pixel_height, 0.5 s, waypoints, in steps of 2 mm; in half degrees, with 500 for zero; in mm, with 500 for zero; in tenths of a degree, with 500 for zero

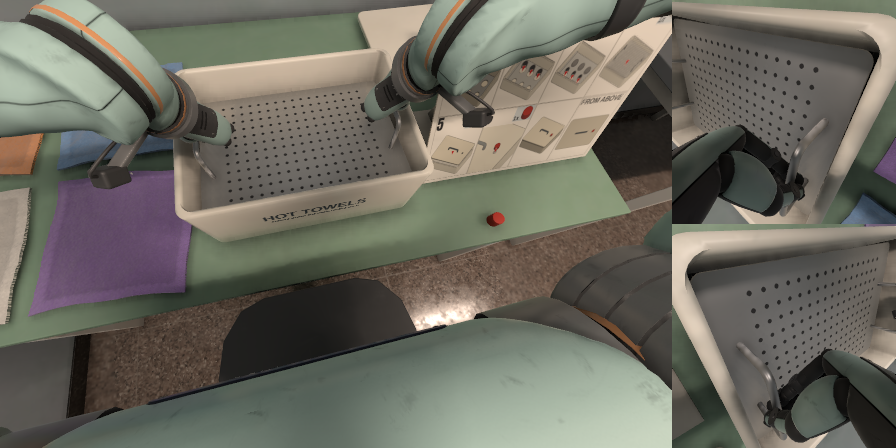R 107 313 320, 33 65 69, -83 55 -12, 0, tips 12 30 104, 17 41 105, 3 45 105. L -197 314 248, -61 64 47, -79 -56 -25, 0, tips 14 -32 104, 20 -39 105, 4 -46 105. Base. Camera 1236, 5 95 31, 100 -5 0

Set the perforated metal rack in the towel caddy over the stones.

R386108456500501499499t501522490i500490496m500494497 L201136455500500499500t503478490i497509496m500507496 B500500500
